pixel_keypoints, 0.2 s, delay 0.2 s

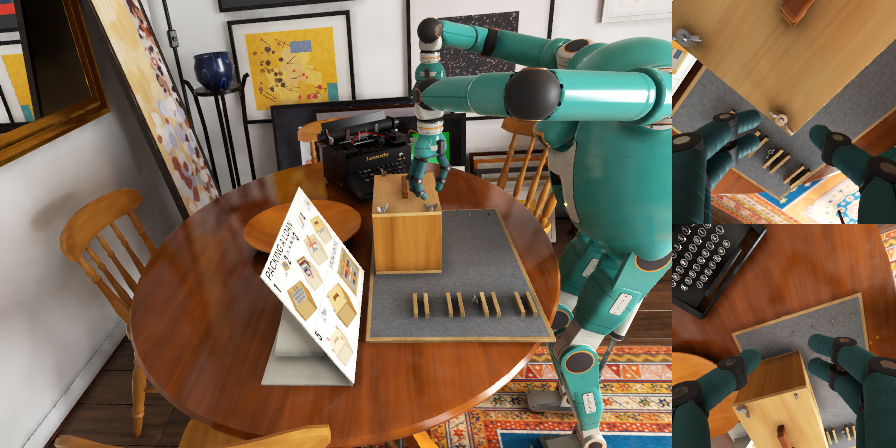R 294 -356 1553, 9 89 45, 93 9 -35, 40, tips 0 -29 145, 12 28 146, -12 28 147. L 233 -87 1232, 8 89 45, 82 -31 47, 42, tips 0 30 146, 12 -28 147, -12 -29 147. Base. Camera 736, -9 -89 -44

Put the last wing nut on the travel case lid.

R592271500582329501603329499t500500500i500500500m500500500 L595377493597441498593454485t500499500i500500500m500500500 B500500500
